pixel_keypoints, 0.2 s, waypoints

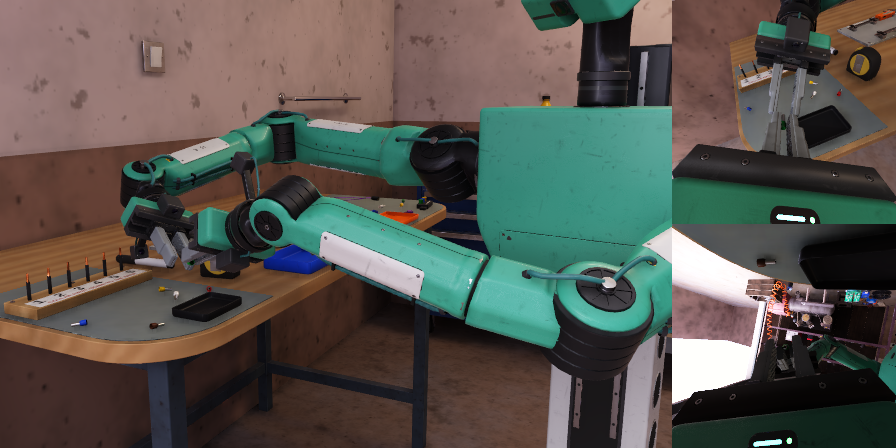R -234 52 957, 48 55 -68, 71 22 67, 22. L -206 45 930, -69 30 66, 72 21 66, 8. Camera 1179, 0 -98 -19

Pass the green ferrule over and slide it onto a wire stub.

R322487494333549494357557494 L409509501366548499351542502
